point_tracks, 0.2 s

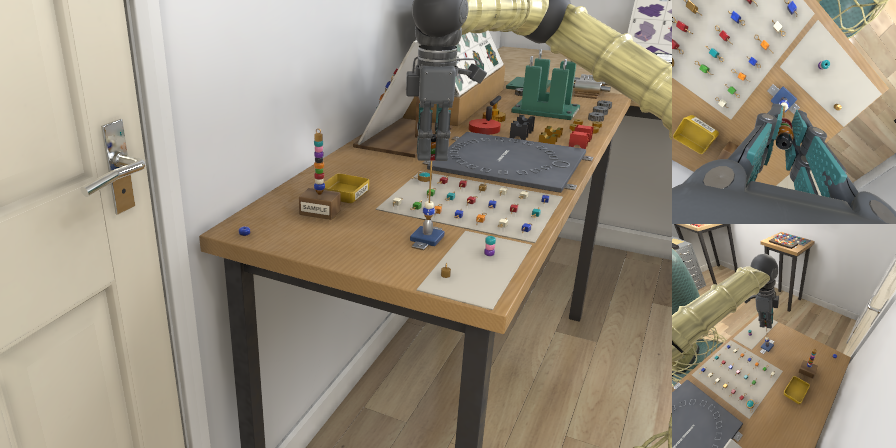R 167 -132 1179, 1 90 43, -7 43 -90, 16. Base. Camera 569, -1 -90 -43
0: (435.2, 77.9, 1.127)
1: (430.9, 143.4, 1.195)
2: (432.2, 150.2, 1.163)
base: (0.000, 0.000, 0.000)

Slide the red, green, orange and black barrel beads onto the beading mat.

0: (438.2, 69.4, 1.114)
1: (433.7, 136.4, 1.180)
2: (434.9, 142.3, 1.152)
